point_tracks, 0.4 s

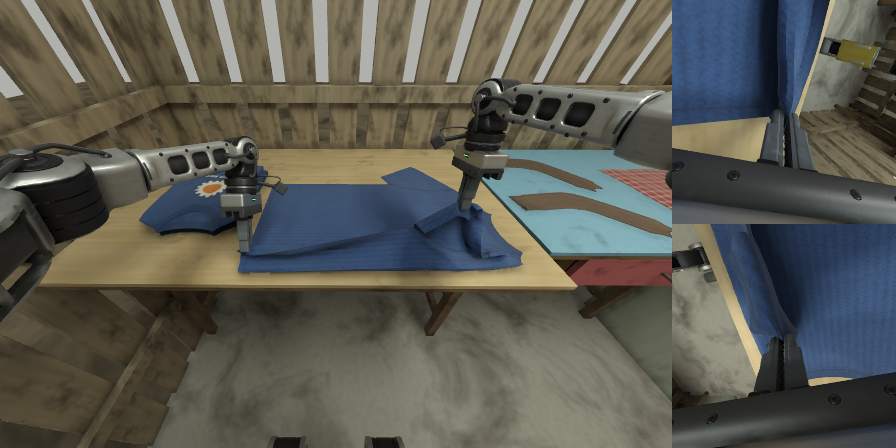R 292 -48 512, 0 87 50, 0 -50 87, 4. L -207 51 516, 0 99 16, -1 16 -99, 4. Base. Head 0 41. Camera 1230, 0 -75 -66
0: (479.7, 147.7, 0.452)
1: (465.4, 204.3, 0.501)
2: (460.3, 200.0, 0.522)
10: (241.6, 192.5, 0.497)
11: (243.0, 246.4, 0.505)
12: (247.2, 243.7, 0.528)
base: (0.000, 0.000, 0.000)
head: (0.002, 0.721)

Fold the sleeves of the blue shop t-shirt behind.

0: (476.8, 149.0, 0.461)
1: (463.2, 204.6, 0.510)
2: (457.9, 200.1, 0.531)
10: (242.5, 192.4, 0.502)
11: (243.9, 245.7, 0.510)
12: (247.4, 243.6, 0.529)
head: (0.003, 0.721)
